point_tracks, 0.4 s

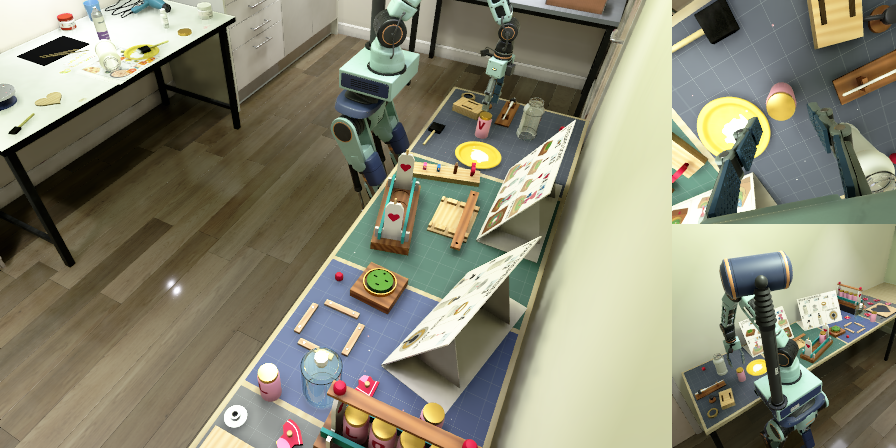R 596 -470 1900, -1 72 70, 65 -53 55, 66. Base. Camera 1141, 1 -72 -70
0: (497.3, 71.7, 1.816)
1: (484.6, 105.2, 1.877)
2: (495.1, 96.4, 1.924)
base: (0.000, 0.000, 0.000)

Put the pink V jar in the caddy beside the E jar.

0: (493.7, 80.3, 1.840)
1: (481.3, 113.1, 1.900)
2: (491.6, 104.2, 1.947)
